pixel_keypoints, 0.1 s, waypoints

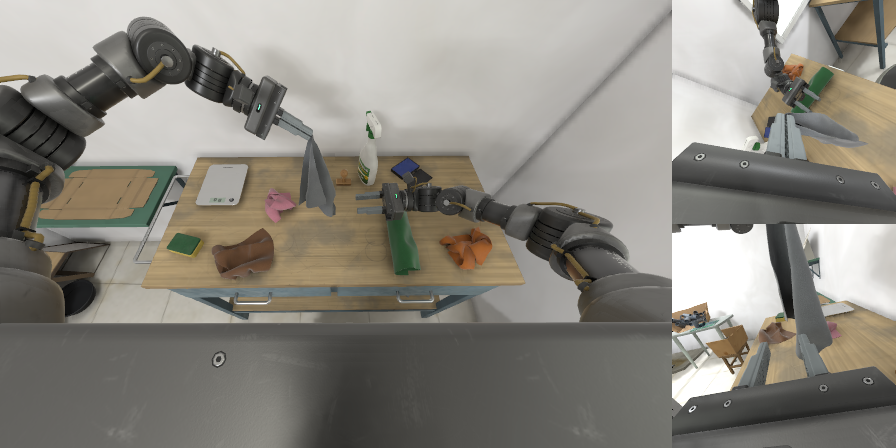R 74 -62 687, -100 7 2, -5 -85 52, 41. L -68 -208 511, 85 38 38, -52 72 46, 2. Base. Head 0 59. Camera 1573, 0 -52 -86

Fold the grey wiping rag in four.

R562464497524481498522457498 L418318500468367498471358504 B500500500
